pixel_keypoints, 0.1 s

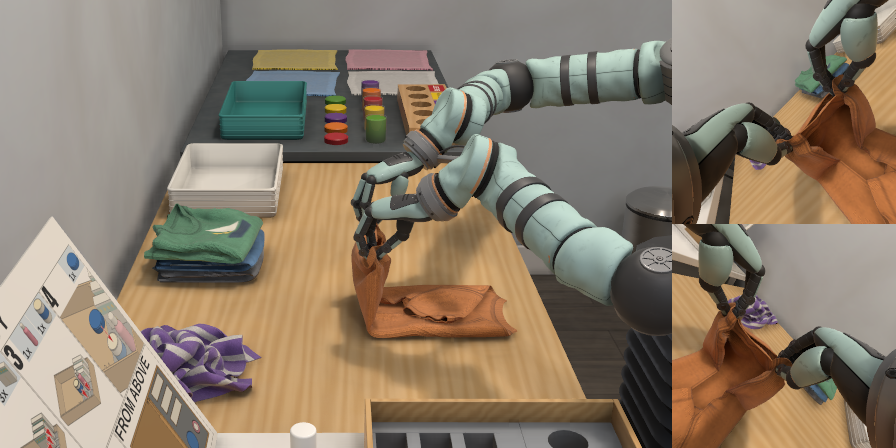R 59 -1 1349, -20 95 22, -94 -13 -31, 0, tips 12 42 100, 18 47 104, 4 48 104. L 60 40 1252, -22 82 53, 96 29 -6, 0, tips 10 -40 101, 18 -45 105, 4 -49 105. Base. Camera 662, 0 -92 -40

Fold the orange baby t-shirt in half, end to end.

R549377507537493507525491507t505520487i498482491m500490495 L556429508541540508528534507t507475485i498520490m500513493 B491509500
